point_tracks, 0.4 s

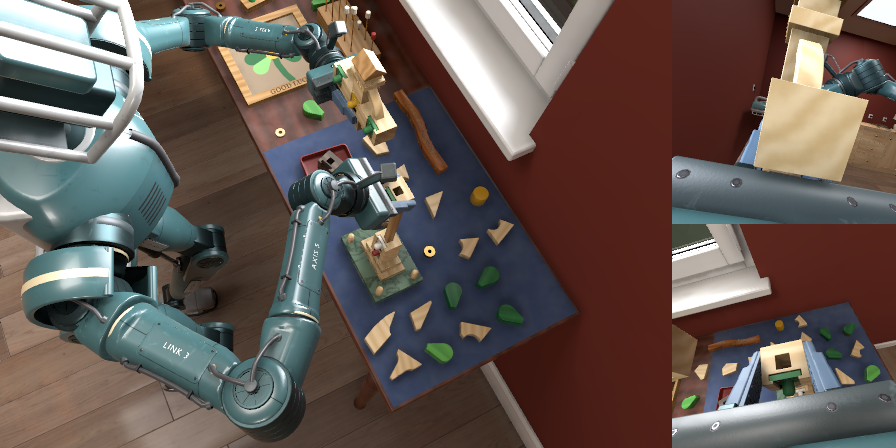R 109 -54 1034, 67 -6 74, 44 83 -34, 45. L 47 -201 1081, 45 74 -50, -89 39 -22, 31. Base. Camera 1284, 5 -40 -91
0: (353.3, 193.1, 0.945)
1: (389.9, 176.0, 1.045)
2: (408.2, 207.0, 1.023)
10: (331.7, 69.8, 1.142)
11: (348.7, 115.7, 1.076)
12: (374.0, 105.8, 1.087)
base: (0.000, 0.000, 0.000)

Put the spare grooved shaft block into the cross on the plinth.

0: (362.7, 188.6, 0.955)
1: (399.6, 174.1, 1.052)
2: (415.0, 200.1, 1.034)
10: (331.6, 69.7, 1.141)
11: (350.8, 114.7, 1.076)
12: (371.7, 106.5, 1.085)
